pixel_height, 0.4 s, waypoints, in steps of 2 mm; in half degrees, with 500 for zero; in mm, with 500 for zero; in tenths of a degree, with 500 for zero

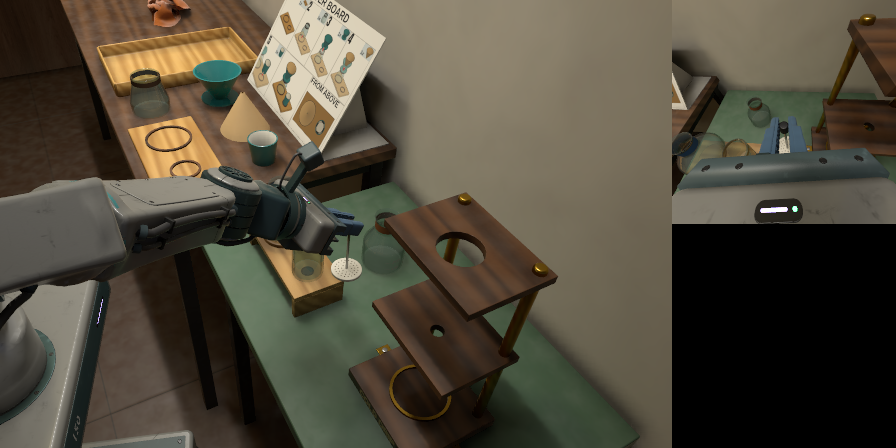R 46 523 585, 69 54 48, 58 -2 -81, 12. Base. Camera 1507, 3 67 74, 100 -5 0

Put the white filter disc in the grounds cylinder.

R332222492500484500488 B499500500
